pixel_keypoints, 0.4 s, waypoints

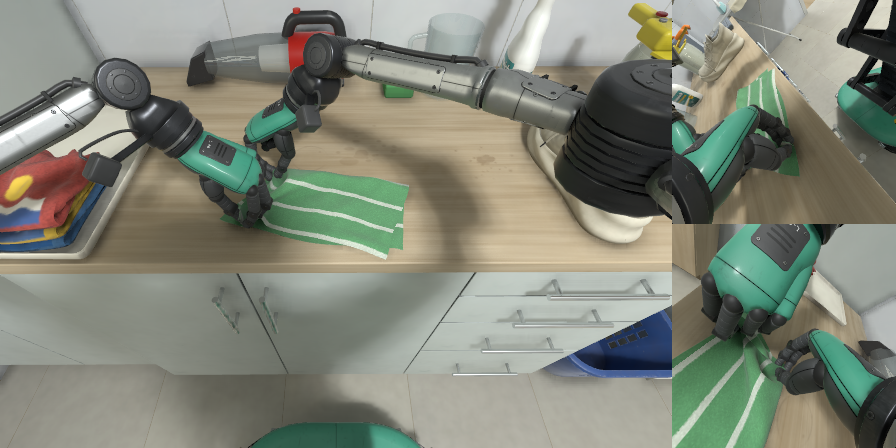R -106 -92 569, 1 62 79, -99 -8 8, 0, tips 17 44 122, 24 57 124, 6 56 123, -10 43 56, -22 42 51. L -145 -12 498, -7 58 81, -99 -12 0, 0, tips 15 -43 122, 24 -56 125, 6 -57 125, -10 -41 61, -21 -39 56. Base. Head 0 46. Camera 1292, 0 -60 -80

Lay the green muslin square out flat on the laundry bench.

R427332503445422502434421502t500512494i498492497m500495497r500500500l501500500 L390397499392482498417487500t500514502i499492501m501493500r500501504l500500503 B500500500
